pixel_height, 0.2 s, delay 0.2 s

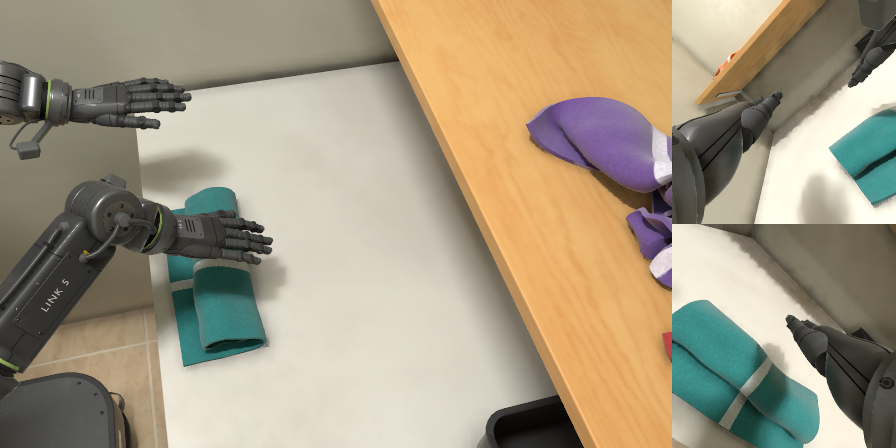R -156 770 502, 3 100 6, 95 -5 31, 24, tips 46 87 62, 23 120 81, 3 127 88, -15 122 82, -33 103 72. L -257 698 667, 51 86 11, -84 52 -19, 25, tips 47 -87 63, 22 -121 81, 3 -129 86, -15 -122 82, -33 -103 71. Base. Camera 851, 3 81 59, 100 -4 0

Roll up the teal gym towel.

R208238085495504517500t500500500i500500500m500502496r500500500 L138097204503496489500t500500500i500500500m500500500r499500500l500501501 B500500500
